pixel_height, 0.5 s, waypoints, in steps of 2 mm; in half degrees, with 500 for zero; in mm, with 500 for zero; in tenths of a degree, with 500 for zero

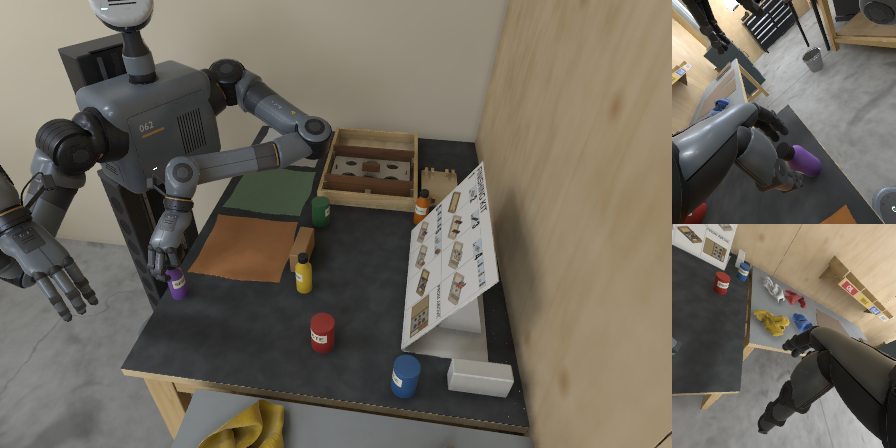R -483 612 545, 0 100 0, 78 0 -62, 96, tips 17 -13 122, 29 106 123, 6 107 125, -18 107 121. L -384 749 745, -1 100 0, 23 0 97, 62, tips 17 -8 124, 27 -86 125, 6 -86 125, -13 -40 67. Base. Camera 1679, 1 64 77, 100 -1 0

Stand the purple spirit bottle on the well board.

R068286533 L173272449500500500501t500501500i500500500m500500500r500500500 B500500500
